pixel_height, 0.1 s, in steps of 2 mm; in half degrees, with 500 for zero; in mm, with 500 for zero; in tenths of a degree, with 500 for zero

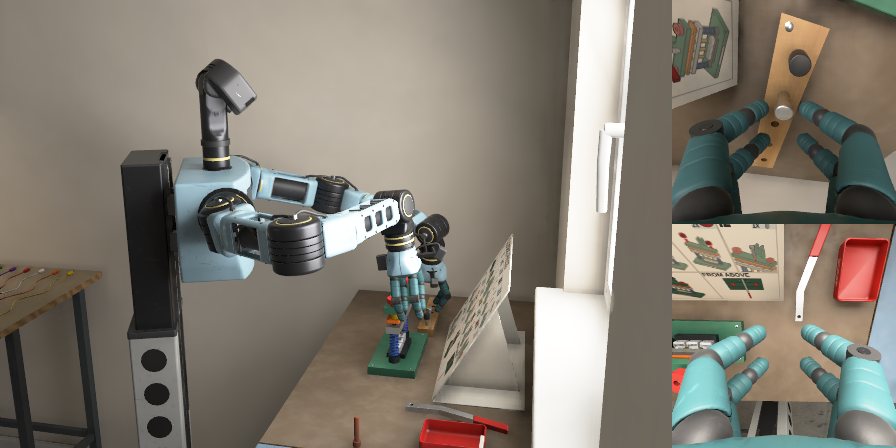R 145 590 1488, 17 98 -4, -22 0 -98, 31, tips 19 -24 131, 19 24 131, -19 24 131, -19 -24 131. L 231 742 1906, -1 98 21, -100 -1 0, 27, tips 19 22 131, 19 -22 131, -19 -22 131, -19 22 131. Base. Camera 1581, 0 26 96, 100 2 0

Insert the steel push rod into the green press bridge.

R410308495500500500501t500500500i500500500m500500500r500500500 L428303419500500500495t500495500i500505500m500506500r500494500 B500500500
